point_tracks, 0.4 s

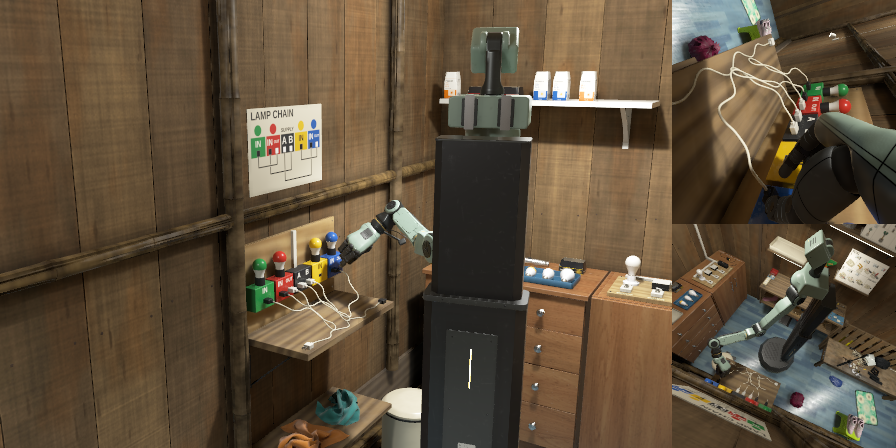R 40 142 2468, -51 65 57, -61 19 -77, 14, tips 20 33 149, 20 80 150, 8 52 89, -13 48 80. Base. Camera 843, 0 -97 -22
0: (363.2, 240.8, 2.401)
1: (348.6, 260.1, 2.482)
2: (343.1, 262.3, 2.455)
3: (0.020, 0.033, 0.149)
4: (0.020, 0.080, 0.150)
5: (0.008, 0.052, 0.089)
6: (-0.013, 0.048, 0.080)
base: (0.000, 0.000, 0.000)

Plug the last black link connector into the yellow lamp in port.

0: (369.3, 242.1, 2.371)
1: (359.4, 260.5, 2.464)
2: (352.1, 262.2, 2.444)
5: (0.008, 0.052, 0.090)
